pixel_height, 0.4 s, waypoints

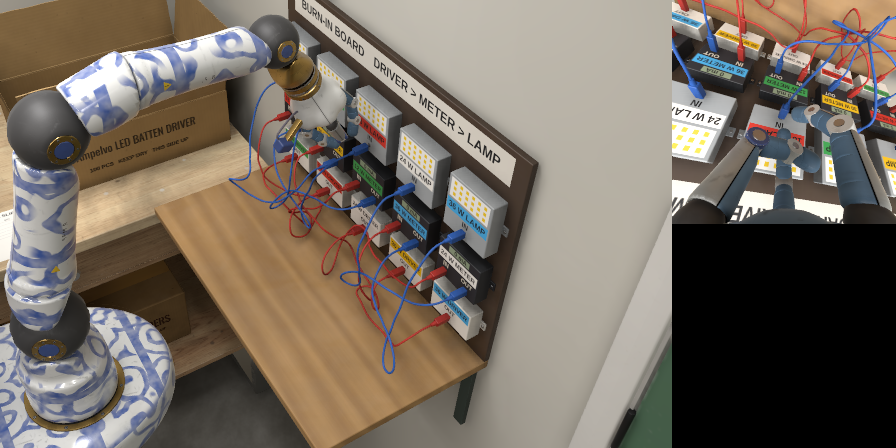R 27 759 1015, 42 87 27, -38 -10 92, 29, tips 0 29 102, 17 9 147, -17 10 146. Base. Camera 1053, 1 68 73, 100 -2 0

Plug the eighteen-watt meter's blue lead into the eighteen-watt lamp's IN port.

R346139291453404467499t500500500i500500500m500501500 B500500500
